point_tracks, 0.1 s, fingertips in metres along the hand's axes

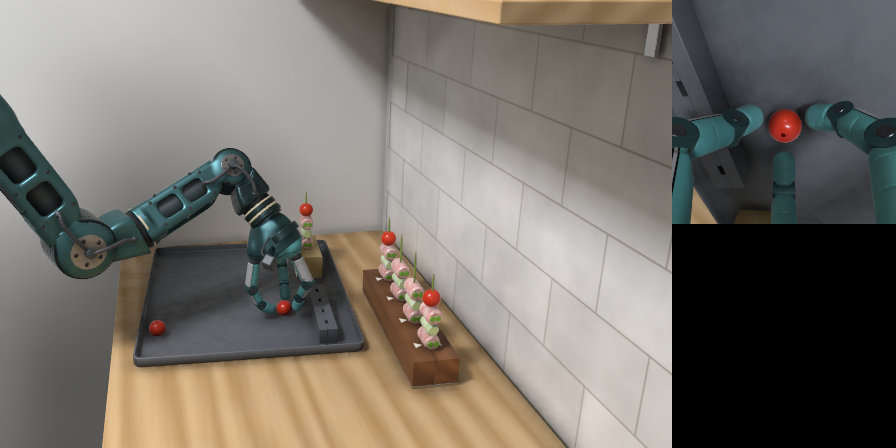R -91 132 1237, 11 91 41, -86 -12 49, 37, tips 0 -27 153, 23 13 153, -24 14 153. Base. Camera 587, 1 -94 -35
0: (272.8, 236.8, 1.188)
1: (296.4, 301.9, 1.223)
2: (269.1, 296.2, 1.251)
3 thumb: (0.000, -0.027, 0.153)
4 index: (0.023, 0.013, 0.153)
5 middle: (-0.024, 0.014, 0.153)
base: (0.000, 0.000, 0.000)

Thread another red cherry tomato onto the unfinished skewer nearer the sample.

0: (272.8, 241.9, 1.191)
1: (293.3, 305.9, 1.229)
2: (272.3, 301.5, 1.251)
3 thumb: (0.000, -0.018, 0.153)
4 index: (0.015, 0.008, 0.153)
5 middle: (-0.017, 0.010, 0.153)
